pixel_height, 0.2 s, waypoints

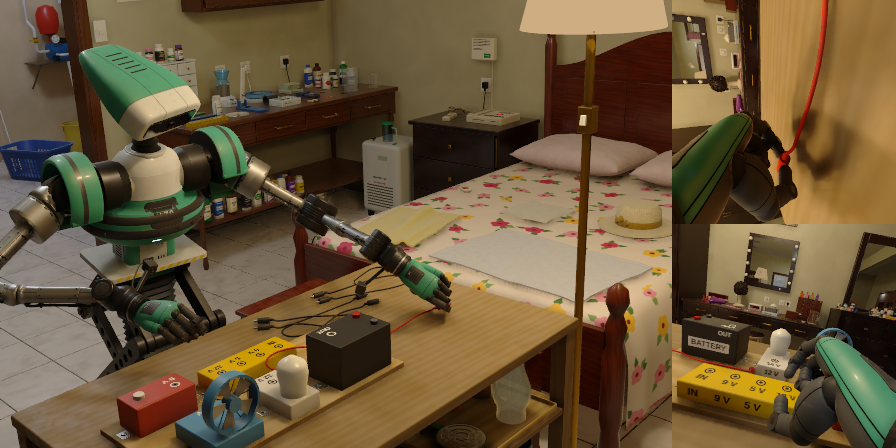R -308 722 1527, 70 72 -2, 52 -52 -68, 12, tips 17 28 106, 18 66 108, 6 43 74, -10 40 66, -21 39 60. L 222 799 1805, 63 71 31, -44 0 90, 2, tips 17 -35 106, 18 -59 108, 6 -44 63, -10 -41 57, -22 -41 51. Camera 815, -1 31 95, 100 5 0

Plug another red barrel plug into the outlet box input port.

R200337094500500500501t500499500i500500500m500500500r500500500l501500499 L443294044500500500498t502490494i502511494m500499498r499499499l500499499
